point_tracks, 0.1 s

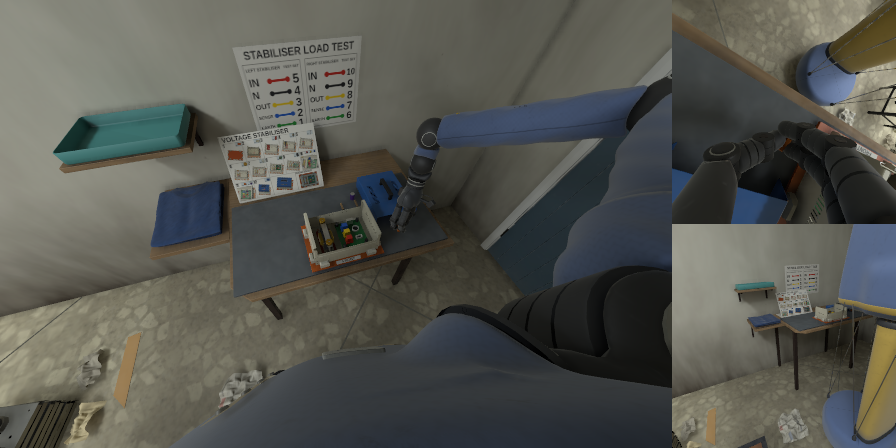R 257 10 888, -11 80 58, -72 35 -61, 0, tips 0 -10 175, 15 1 175, -15 10 178. Base. Head -17 53. Camera 1587, 0 -60 -80
0: (409.0, 199.3, 0.818)
1: (401.3, 224.7, 0.894)
2: (398.5, 226.4, 0.882)
3: (0.000, -0.010, 0.175)
4: (0.015, 0.001, 0.175)
5: (-0.015, 0.010, 0.178)
base: (0.000, 0.000, 0.000)
head: (-0.298, 0.920)

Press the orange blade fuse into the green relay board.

0: (411.5, 189.3, 0.778)
1: (403.5, 216.8, 0.854)
2: (400.8, 218.6, 0.842)
3: (0.000, 0.005, 0.168)
4: (0.015, -0.005, 0.172)
5: (-0.015, -0.007, 0.171)
head: (-0.300, 0.920)
